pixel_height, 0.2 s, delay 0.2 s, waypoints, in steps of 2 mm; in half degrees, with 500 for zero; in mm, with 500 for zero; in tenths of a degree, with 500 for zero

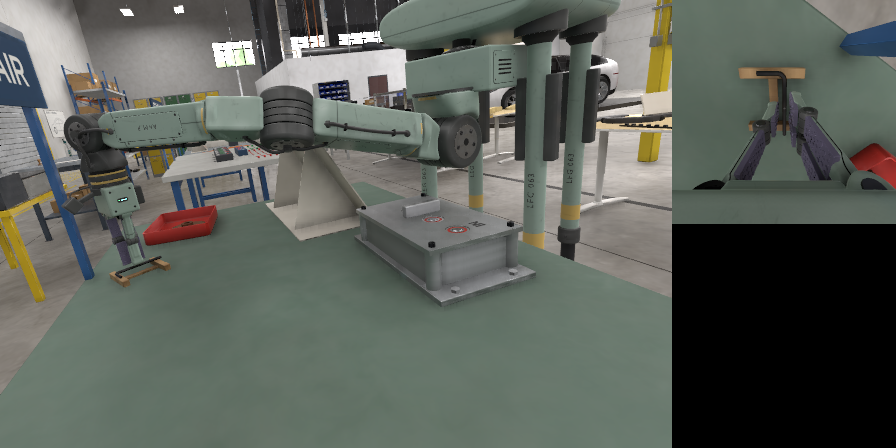R -447 240 705, 0 100 0, -73 0 68, 13. Base. Camera 1139, -4 30 95, 99 12 0

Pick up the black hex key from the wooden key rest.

R134259443500500500500 B500500500
